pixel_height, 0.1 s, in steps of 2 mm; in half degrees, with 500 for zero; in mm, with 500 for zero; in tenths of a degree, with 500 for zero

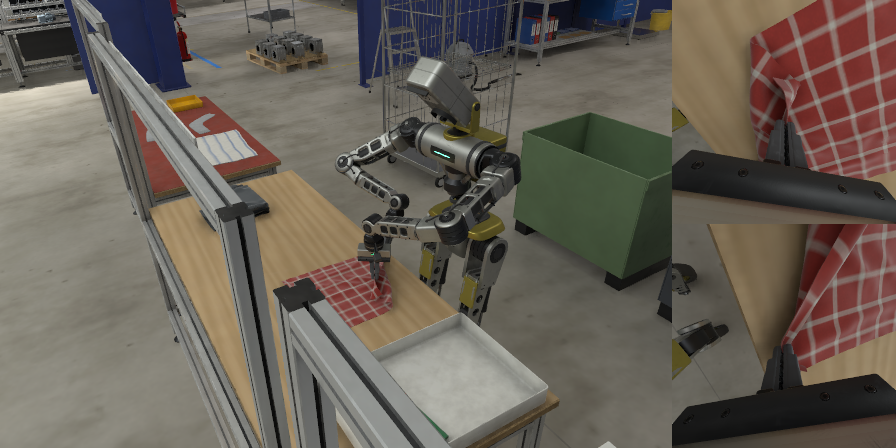R 118 1152 1715, -30 94 -16, -84 -34 -43, 2. L 71 1111 1502, 0 100 0, -99 0 15, 3. Base. Camera 1977, -3 51 86, 100 6 0

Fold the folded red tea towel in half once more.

R383250412500500500501 L370277427500507501502 B500500500
